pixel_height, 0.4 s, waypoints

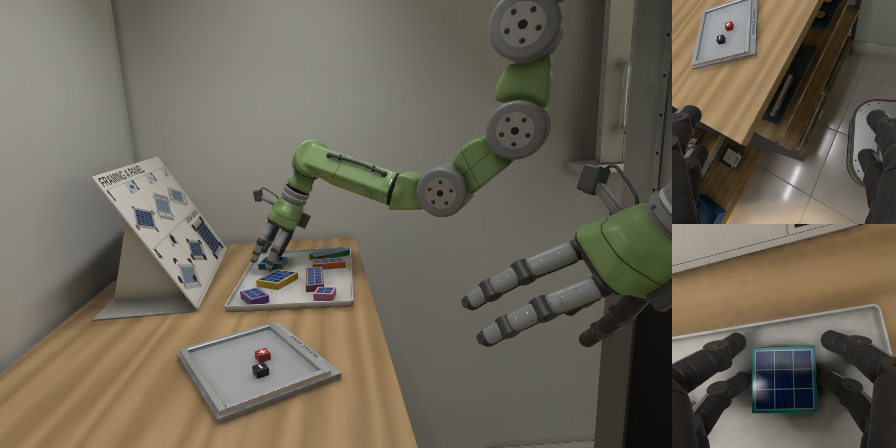R -180 320 1090, -47 88 8, 16 0 99, 59, tips 18 -37 146, 18 37 146, -18 37 146, -18 -37 146. L 188 210 443, -50 71 49, 85 28 45, 126, tips 18 74 147, 18 -74 147, -18 -74 147, -18 74 147. Base. Camera 350, -1 23 97, 100 5 0

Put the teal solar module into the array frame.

R267255029500500500477t500513498i500482497m500483497r500517497 L536318140500500500500 B500500500
